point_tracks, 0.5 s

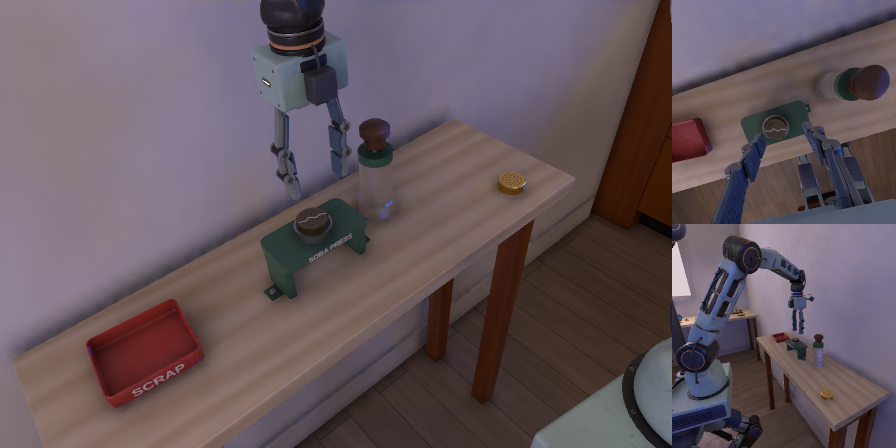R -28 -71 717, 9 73 67, 81 -44 38, 65. Base. Camera 597, -8 -74 -67
0: (303.8, 92.1, 0.637)
1: (288.8, 183.9, 0.701)
2: (339.9, 158.8, 0.733)
base: (0.000, 0.000, 0.000)

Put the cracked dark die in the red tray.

0: (298.9, 136.5, 0.660)
1: (285.4, 222.5, 0.722)
2: (333.0, 194.7, 0.758)
